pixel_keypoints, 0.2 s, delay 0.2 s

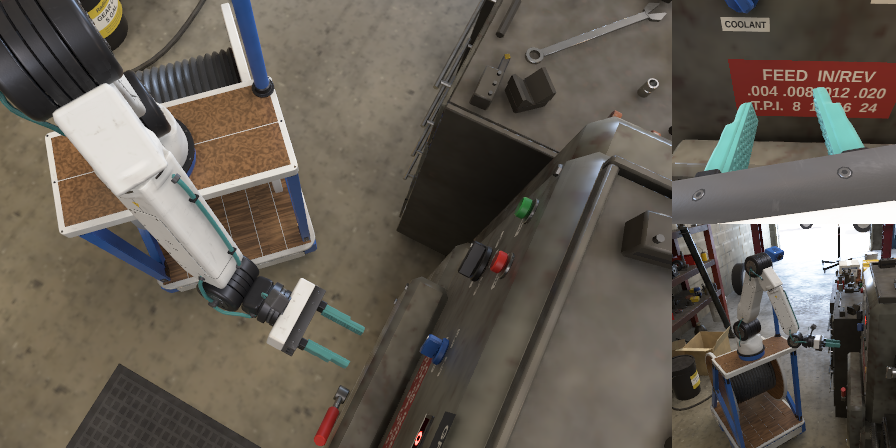R 21 196 832, 88 47 -3, -42 77 -48, 50. Camera 1862, 0 -29 -96

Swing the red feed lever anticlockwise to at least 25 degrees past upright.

R424665554494681554478738579
